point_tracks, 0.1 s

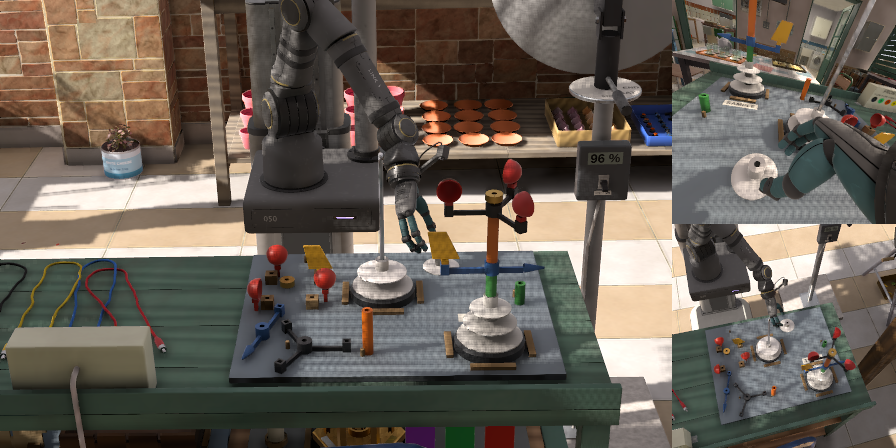R 170 30 2094, 48 86 18, -45 41 -79, 44, tips 13 11 104, 18 67 105, 3 67 105. Base. Camera 1891, -3 -89 -45
0: (396.1, 183.3, 2.073)
1: (432.6, 231.7, 2.120)
2: (419.4, 246.2, 2.069)
3: (0.013, 0.011, 0.104)
4: (0.018, 0.067, 0.105)
5: (0.003, 0.067, 0.105)
base: (0.000, 0.000, 0.000)

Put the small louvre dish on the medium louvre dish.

0: (401.3, 189.2, 2.073)
1: (436.6, 238.7, 2.116)
2: (425.7, 251.0, 2.073)
3: (0.013, 0.017, 0.104)
4: (0.018, 0.062, 0.105)
5: (0.003, 0.062, 0.105)
base: (0.000, 0.000, 0.001)
